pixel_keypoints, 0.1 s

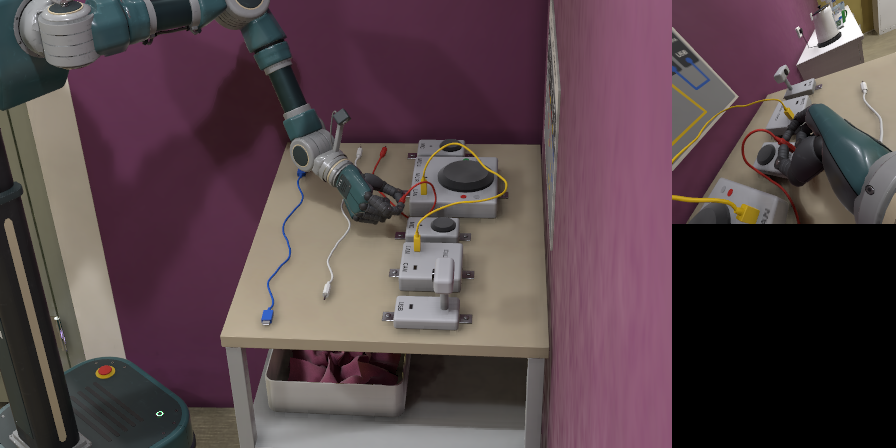R 131 -33 2105, 94 34 8, -12 54 -83, 0, tips 18 37 105, 19 56 108, 7 45 63, -10 43 56, -22 42 51. Base. Camera 1981, -6 -84 -54

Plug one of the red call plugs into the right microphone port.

R518442499578470499577479499t504519489i505480485m500500500r500500500l501499501 B500500500
